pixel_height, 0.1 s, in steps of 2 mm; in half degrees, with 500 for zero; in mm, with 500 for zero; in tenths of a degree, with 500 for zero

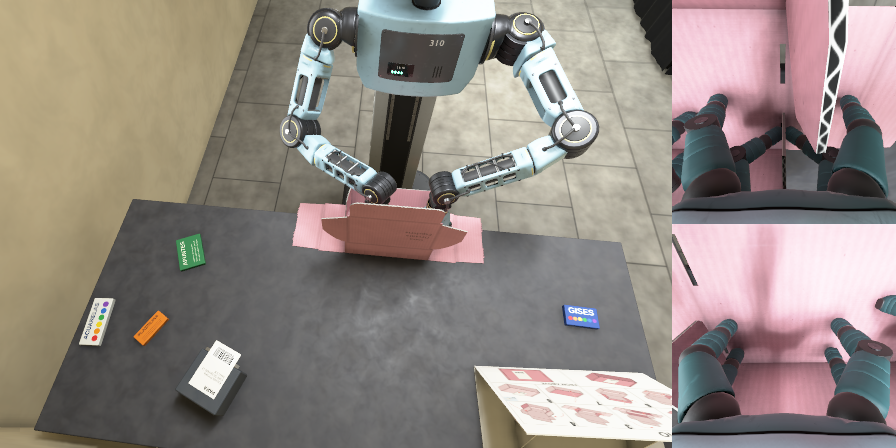R 86 1039 511, -2 99 -13, 99 0 -12, 96, tips 18 -56 131, 19 57 131, -19 56 131, -19 -56 131. L 250 1040 513, -1 99 -11, 99 0 -11, 112, tips 18 66 131, 19 -67 131, -19 -6 125, -19 7 125. Base. Camera 1807, -2 88 47, 100 3 0

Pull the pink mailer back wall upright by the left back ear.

R372237379499500502485t500503501i500495502m500500500r500500500 L427236379500500498500t500500500i500501499m500515491r500485491 B500500500
